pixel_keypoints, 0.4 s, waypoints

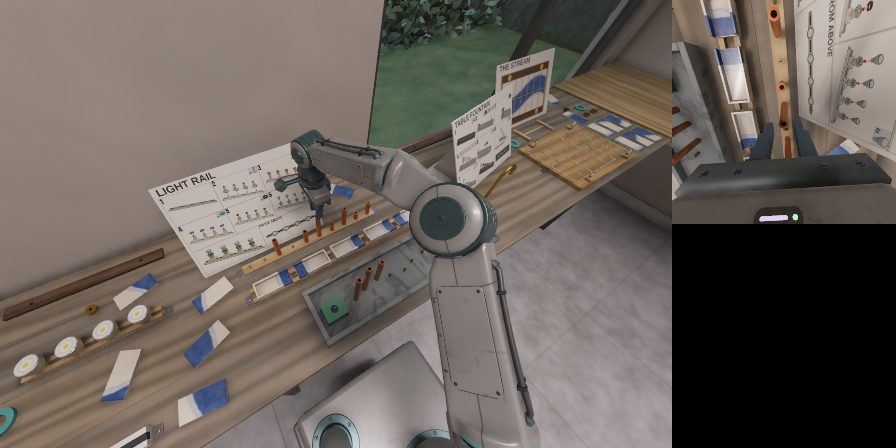R -60 -40 734, 0 59 81, -49 -70 51, 29. Base. Head 60 54. Camera 717, 0 -58 -81

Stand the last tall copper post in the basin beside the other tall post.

R477452554484498548477483546 B500500500
